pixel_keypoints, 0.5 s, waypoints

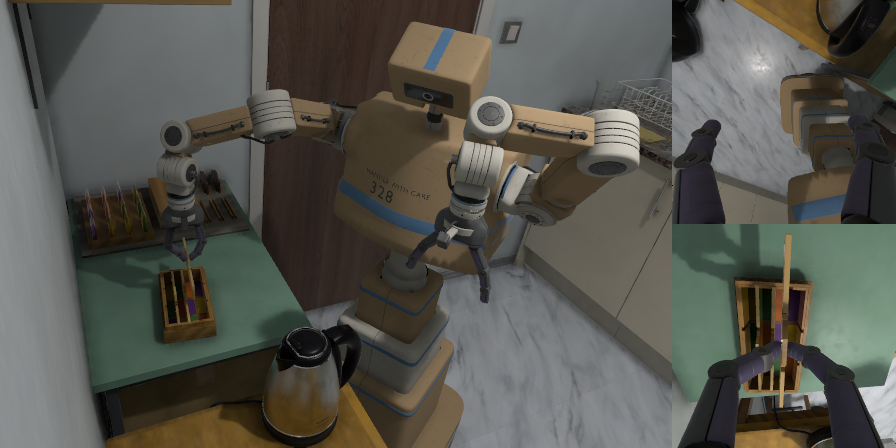R -358 76 1299, -6 83 56, 94 -14 31, 0, tips 0 -8 145, 0 7 146. L 205 101 990, -10 83 54, -83 -37 42, 126, tips 0 75 146, 0 -74 147. Base. Camera 937, 10 -83 -54

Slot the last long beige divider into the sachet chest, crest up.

R354509485355572485363570485t500520489i500469481 L624499500574556500647605500
